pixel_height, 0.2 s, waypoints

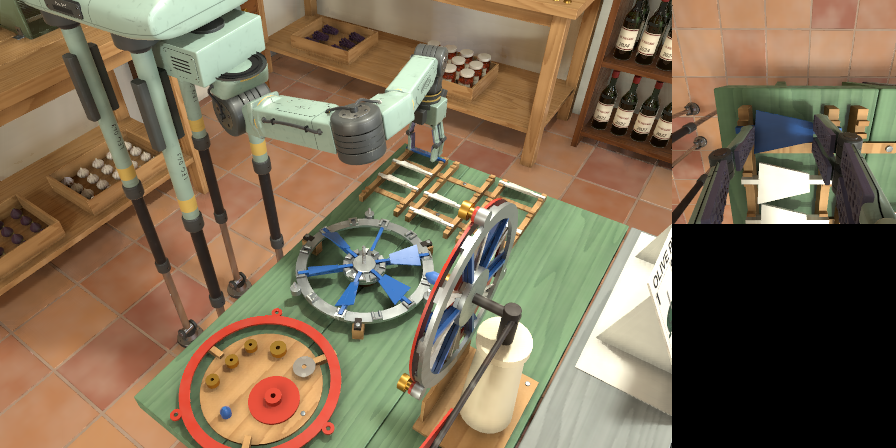R 187 864 1181, 0 100 0, 80 0 -60, 61. Base. Camera 907, -3 69 72, 100 5 0

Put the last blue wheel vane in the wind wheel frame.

R423147042500500500492
